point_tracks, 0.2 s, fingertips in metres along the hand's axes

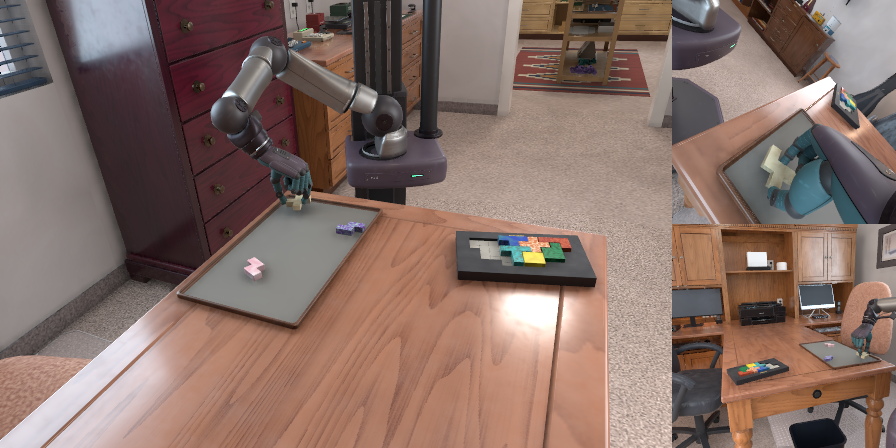R -95 -58 1141, 6 86 50, 100 -2 -9, 19, tips 15 22 124, 15 67 125, 7 44 65, -10 41 58, -21 40 52. Camera 550, -6 -86 -50
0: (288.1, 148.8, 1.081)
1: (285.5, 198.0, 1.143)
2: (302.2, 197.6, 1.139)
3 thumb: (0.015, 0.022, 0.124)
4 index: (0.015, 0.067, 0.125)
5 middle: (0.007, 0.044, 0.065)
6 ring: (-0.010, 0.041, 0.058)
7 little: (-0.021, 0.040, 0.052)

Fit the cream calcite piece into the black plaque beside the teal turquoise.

0: (305.6, 145.5, 1.049)
1: (305.6, 195.7, 1.112)
2: (315.8, 196.5, 1.106)
3 thumb: (0.016, 0.035, 0.121)
4 index: (0.016, 0.053, 0.121)
5 middle: (0.007, 0.045, 0.063)
6 ring: (-0.010, 0.042, 0.056)
7 little: (-0.021, 0.041, 0.051)
